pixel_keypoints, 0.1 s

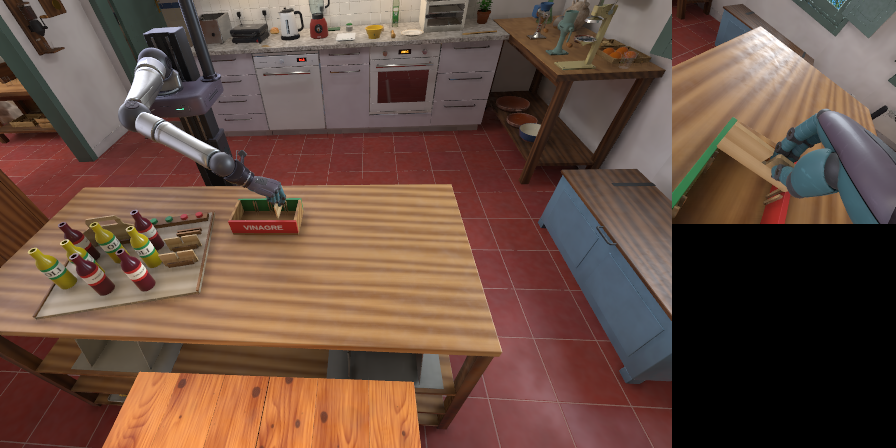R -215 -81 1165, 20 65 74, 98 -9 -18, 0, tips 15 41 124, 24 54 125, 6 53 126, -10 43 56, -22 41 51. Base. Camera 860, -7 -72 -69

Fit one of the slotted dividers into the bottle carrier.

R429430502438467502444466502t507547467i494475486m497472479r500500500l500500500 B500500500
